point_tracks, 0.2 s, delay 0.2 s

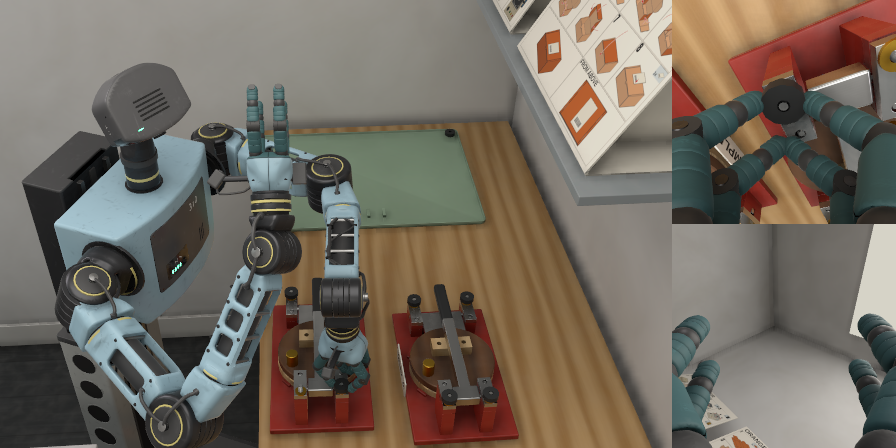R -100 -179 1187, -3 -100 4, 2 -4 -100, 99, tips 19 -58 131, 19 58 131, -19 58 131, -19 -58 131. L 16 283 1504, 3 73 69, -94 -21 26, 21, tips 19 18 130, 19 -19 130, -19 -4 131, -19 6 130. Base. Camera 1282, 0 -78 -63
0: (269.5, 182.3, 1.183)
1: (269.4, 108.3, 1.247)
2: (264.5, 92.8, 1.128)
3: (0.019, -0.058, 0.131)
4: (0.019, 0.058, 0.131)
5: (-0.019, 0.058, 0.131)
6: (-0.019, -0.058, 0.131)
10: (342.0, 334.5, 1.422)
11: (333.3, 372.4, 1.510)
12: (354.2, 378.0, 1.499)
13: (0.019, 0.018, 0.130)
14: (0.019, -0.019, 0.130)
15: (-0.019, -0.004, 0.131)
16: (-0.019, 0.006, 0.130)
base: (0.000, 0.000, 0.000)

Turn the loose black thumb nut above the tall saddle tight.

0: (269.7, 182.4, 1.183)
1: (269.6, 108.4, 1.247)
2: (264.6, 92.9, 1.128)
5: (-0.019, 0.057, 0.131)
10: (343.7, 335.2, 1.420)
11: (342.3, 372.9, 1.508)
12: (352.5, 380.7, 1.494)
13: (0.018, -0.002, 0.121)
14: (0.019, 0.013, 0.113)
15: (-0.019, 0.027, 0.108)
16: (-0.019, -0.024, 0.109)
